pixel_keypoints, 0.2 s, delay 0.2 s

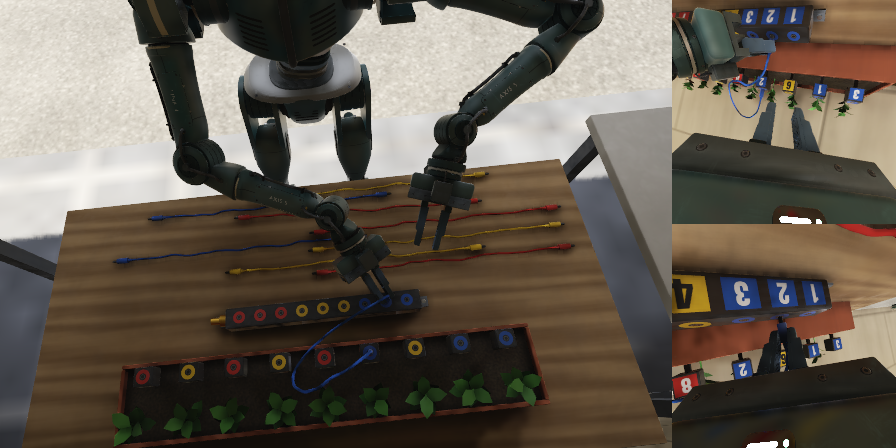R 103 151 839, 53 83 16, 80 -56 22, 11. L 173 32 750, -21 97 14, 96 23 -14, 24. Base. Camera 1729, -4 -40 -92

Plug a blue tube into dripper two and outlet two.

R518539514543611519550602516 L605432500 B500500500
